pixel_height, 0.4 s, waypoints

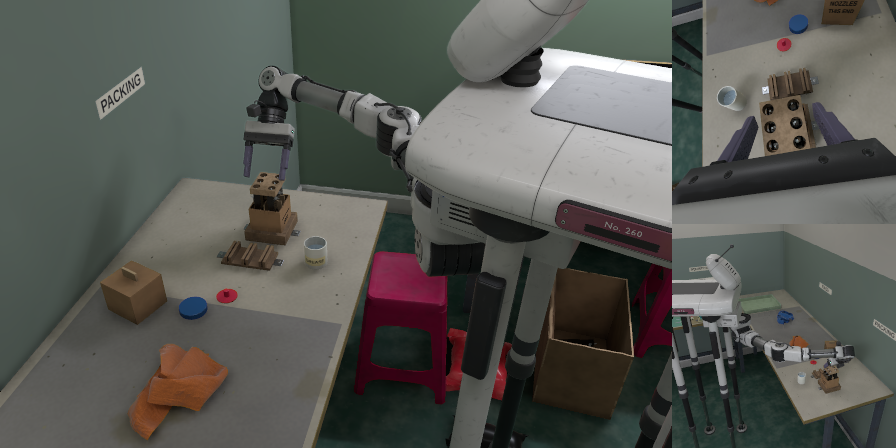R -182 746 1276, -13 78 -61, -98 0 20, 76. Base. Camera 915, -1 57 82, 100 2 0

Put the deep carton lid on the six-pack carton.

R218195169526454500460 B500500500
